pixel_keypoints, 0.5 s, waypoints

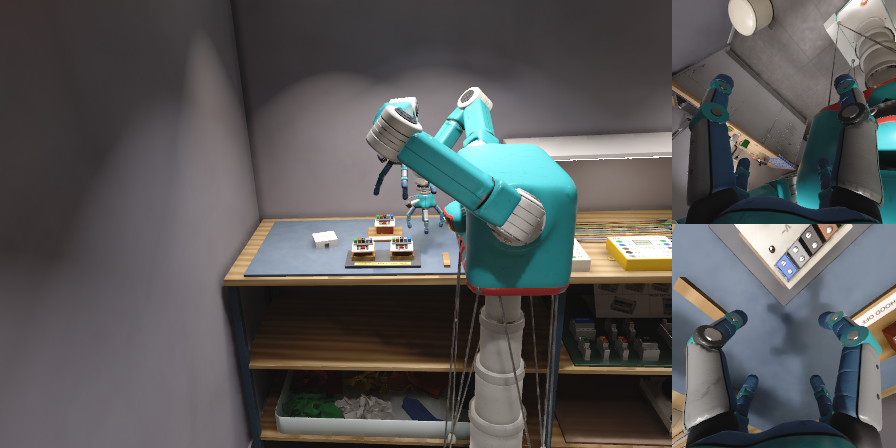R 330 2 1965, 8 92 38, 8 -39 92, 101, tips 0 -58 124, 55 0 124, 0 56 124, -55 0 123. L 178 -86 1367, 0 99 -13, 14 13 98, 126, tips 0 73 123, 73 0 123, 0 -73 123, -73 0 123. Base. Camera 864, -7 -93 -37

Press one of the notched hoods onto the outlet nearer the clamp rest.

R609451524611504526606488520t500502499i500500499m500500499r500500499 L567382500
